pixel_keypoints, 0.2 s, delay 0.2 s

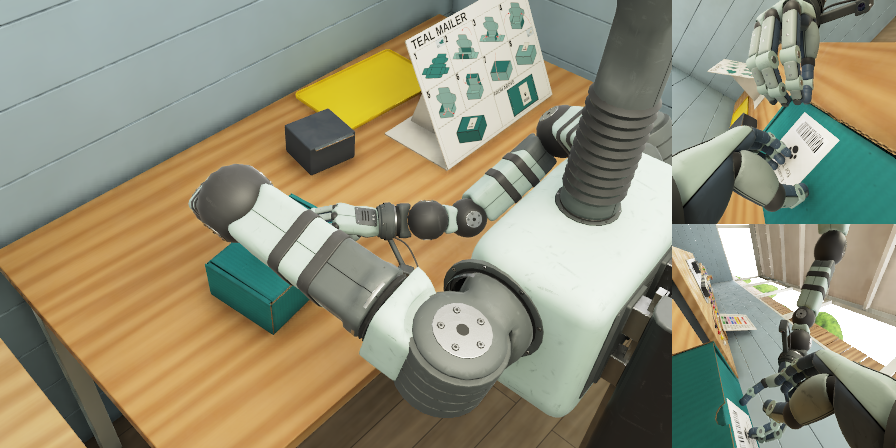R -39 25 1214, -82 32 48, -57 -36 -74, 21, tips 13 23 104, 17 56 105, 3 56 105, -10 57 102. L -112 34 1269, 0 70 71, -61 57 -56, 36, tips 12 -14 104, 18 -63 105, 3 -64 105, -10 -65 102. Base. Camera 1010, 0 -71 -70

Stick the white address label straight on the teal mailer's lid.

R552455523503496524488482521t501500500i500500500m500500500r500500500 L440447491433537489455508492t500499500i500500500m499496501r500500500 B500500500
